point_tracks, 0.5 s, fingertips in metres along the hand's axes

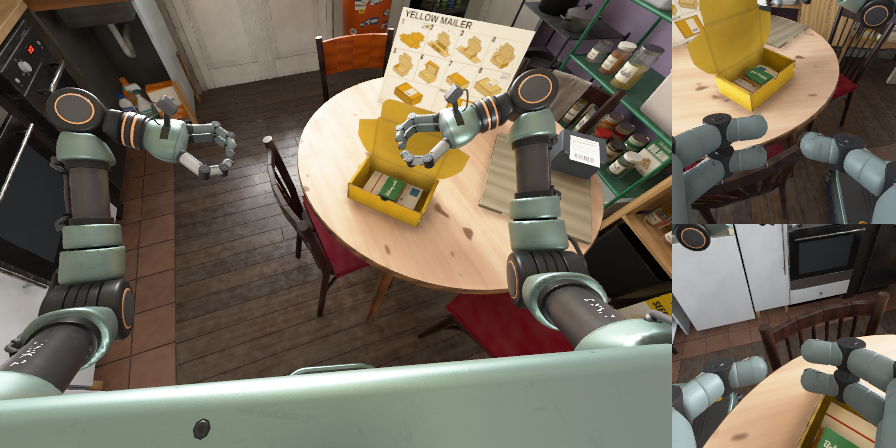R 129 -152 552, -90 30 33, -8 -83 55, 22, tips 0 -20 129, 12 19 131, -12 19 130. L -202 -132 537, 90 18 40, 8 83 -55, 22, tips 0 20 129, 12 -19 131, -12 -19 130. Base. Camera 1395, 0 -54 -84
0: (459.2, 124.1, 0.513)
1: (400.0, 156.1, 0.540)
2: (395.7, 142.0, 0.563)
3 thumb: (0.000, -0.020, 0.129)
4 index: (0.012, 0.019, 0.131)
5 middle: (-0.012, 0.019, 0.130)
10: (164.0, 138.0, 0.489)
11: (232.1, 164.1, 0.526)
12: (234.8, 149.4, 0.549)
13 thumb: (0.000, 0.020, 0.129)
14 index: (0.012, -0.019, 0.131)
15 middle: (-0.012, -0.019, 0.130)
base: (0.000, 0.000, 0.000)

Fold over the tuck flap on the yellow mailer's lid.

0: (458.4, 123.9, 0.512)
1: (399.3, 155.9, 0.540)
2: (395.0, 141.9, 0.563)
4 index: (0.012, 0.020, 0.130)
5 middle: (-0.012, 0.018, 0.131)
10: (163.4, 138.1, 0.489)
11: (231.5, 164.1, 0.526)
12: (234.3, 149.5, 0.548)
13 thumb: (0.000, 0.020, 0.130)
14 index: (0.012, -0.019, 0.130)
base: (0.057, 0.067, -0.275)
